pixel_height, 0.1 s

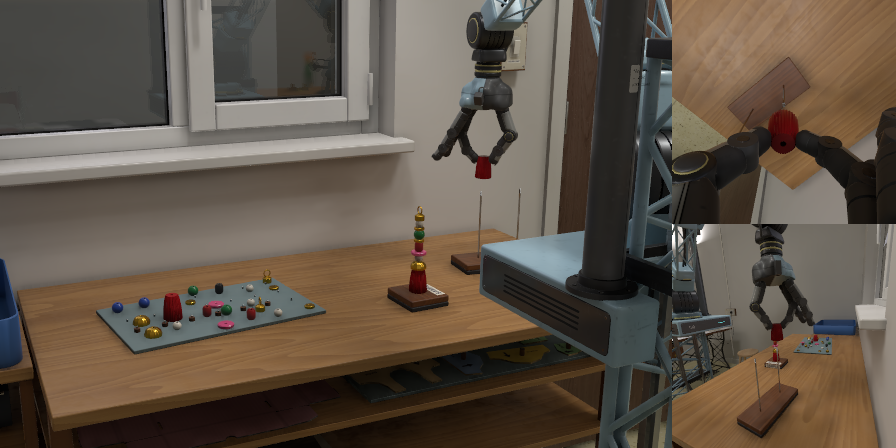R 338 360 1947, 0 100 0, -92 0 40, 22, tips 0 -24 176, 30 102 174, 0 21 178, -30 98 176. Base. Camera 629, 0 26 97, 100 0 0

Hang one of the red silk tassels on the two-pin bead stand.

R482160255500500500485t500510496i500506496m500487496r500500500 B500500500
